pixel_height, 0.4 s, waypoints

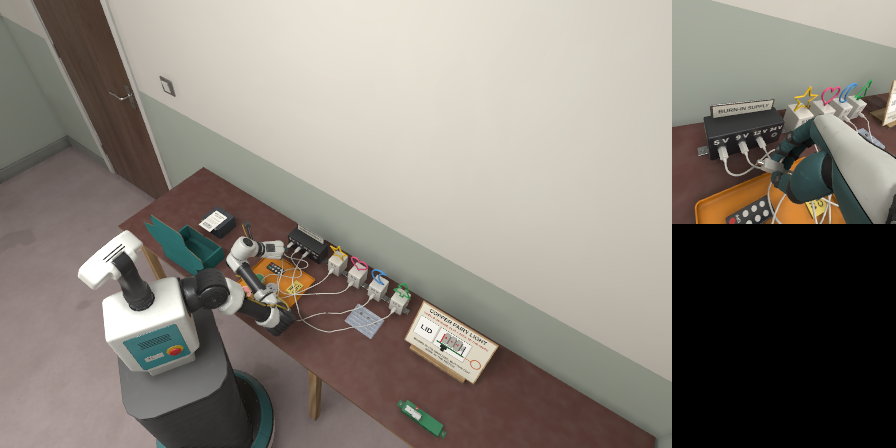R -187 1450 1087, 8 91 41, 98 -15 14, 6, tips 14 35 124, 25 55 126, 6 56 125, -10 42 56, -22 42 51. Base. Camera 1617, 3 76 65, 100 -4 0

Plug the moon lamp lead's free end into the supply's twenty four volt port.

R296263104499543511494t504525490i496487494m499490495r500500500l500500500 B500500500
